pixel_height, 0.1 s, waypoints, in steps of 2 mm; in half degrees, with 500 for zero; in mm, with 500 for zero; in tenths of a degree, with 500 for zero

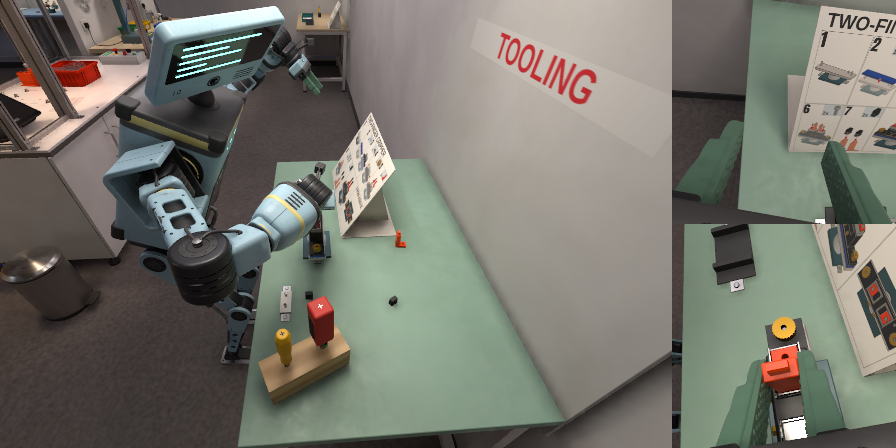R -56 586 747, -4 72 69, 100 -1 6, 21. L -65 403 1240, 65 76 -6, -10 0 -100, 58. Base. Camera 1590, 1 66 75, 100 -1 0

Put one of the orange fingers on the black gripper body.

R314205502500500500510 L317088593500500500500 B500500500
